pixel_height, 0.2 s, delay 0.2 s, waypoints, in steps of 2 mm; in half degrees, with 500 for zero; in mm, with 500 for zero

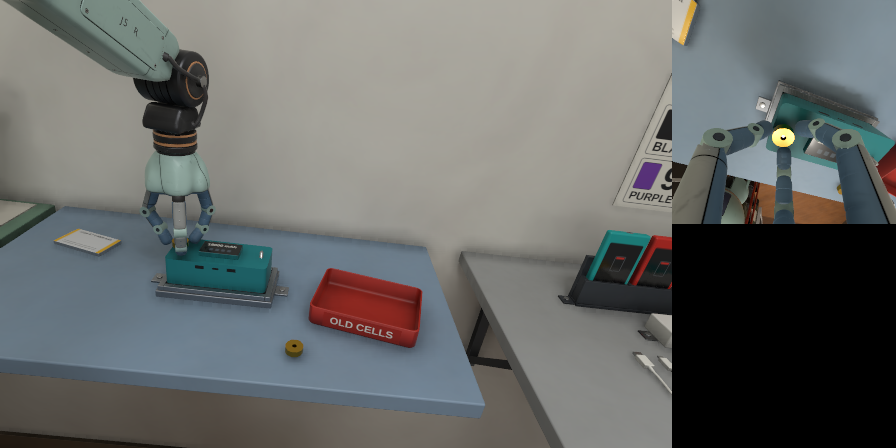R -211 342 587, 0 100 0, 98 0 -18, 31, tips 0 -23 146, 20 12 146, -20 12 146. Camera 1275, 5 44 90, 99 -12 0

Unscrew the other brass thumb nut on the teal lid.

R179239466500611500495t500504500i496498500m504498500
